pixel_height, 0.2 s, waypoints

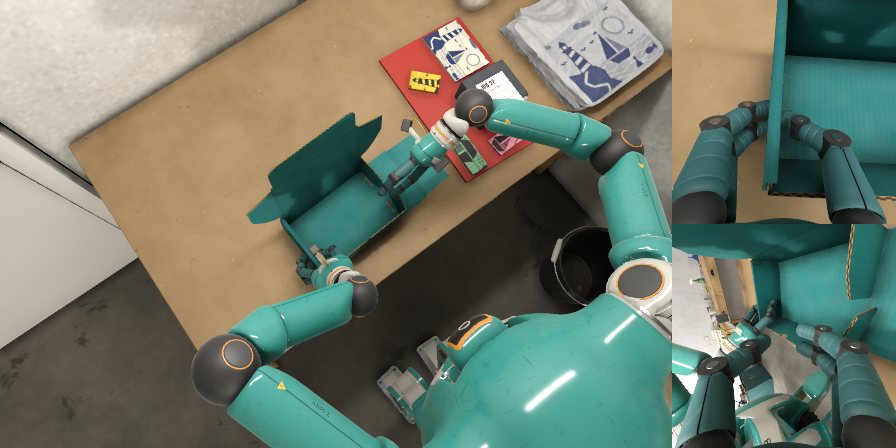R 113 976 329, -65 57 -50, 44 82 36, 28, tips 0 -23 146, 12 22 147, -12 21 147. L -47 1076 203, -38 80 47, 77 0 64, 4, tips 0 3 143, 12 -18 145, -12 -18 145. Base. Camera 1112, 0 97 25, 100 0 0

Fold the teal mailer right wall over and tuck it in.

R405173132509500489543t500478500i500523500m500523500 L313257025499500499496t500488494i500512496m500513496
